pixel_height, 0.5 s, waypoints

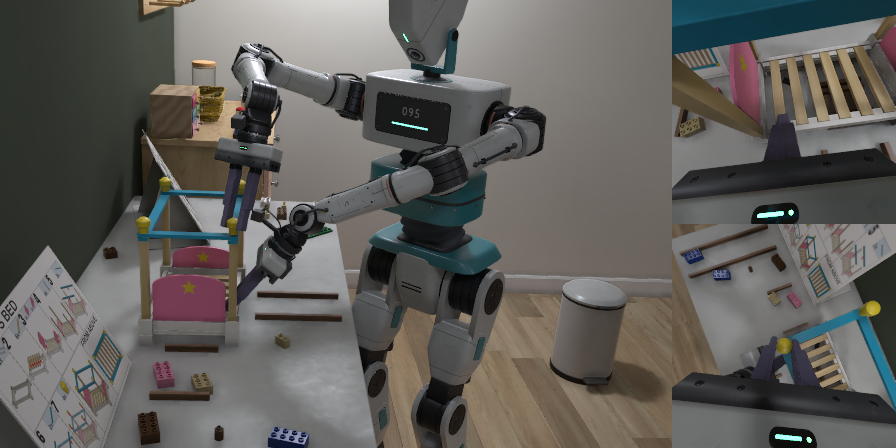R -177 497 1395, -16 94 -31, -90 0 44, 26. L -190 703 1441, -62 79 -4, -6 0 100, 0. Base. Camera 772, 2 33 94, 100 -6 0

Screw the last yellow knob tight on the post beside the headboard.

R233225270501500500515 L229304069 B500500500
